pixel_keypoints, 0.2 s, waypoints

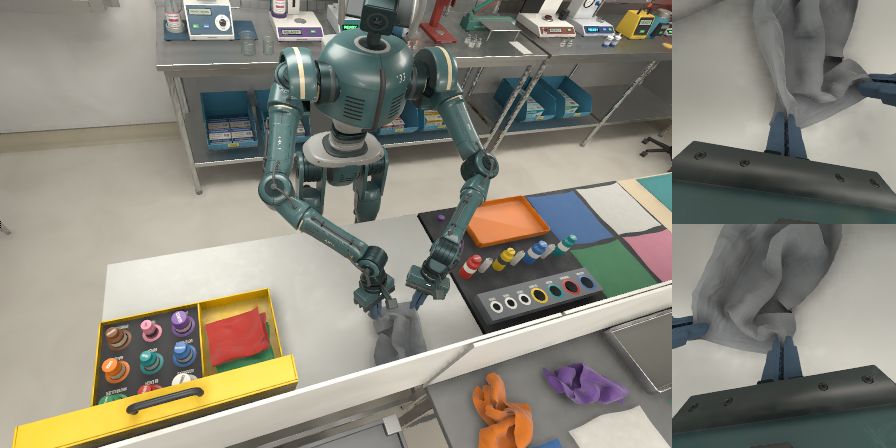R 113 255 991, 10 78 62, -77 46 -45, 3. L 232 239 1025, -25 80 55, -93 -35 9, 2. Base. Camera 961, 13 -62 -77

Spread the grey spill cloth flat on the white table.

R537582483543621486534630484 L596568484575610484585615486 B500500500
